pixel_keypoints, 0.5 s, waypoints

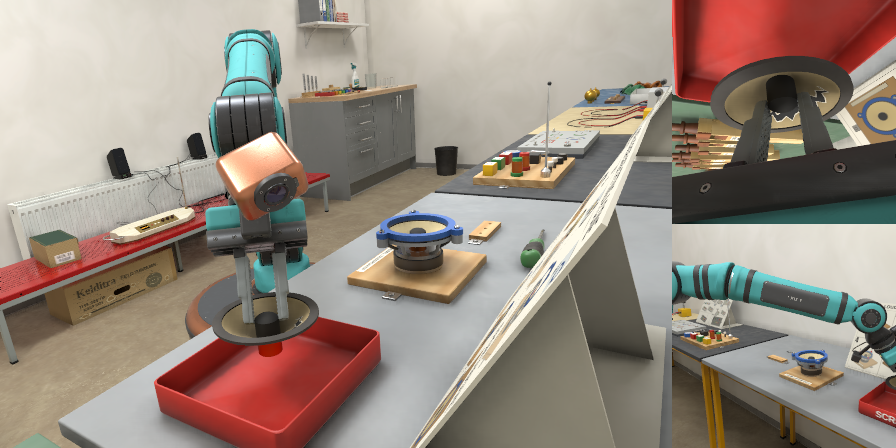R -78 97 551, 13 96 -26, 99 -11 10, 26. Camera 346, -8 -95 -30

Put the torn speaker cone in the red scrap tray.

R422493508413648509450641509
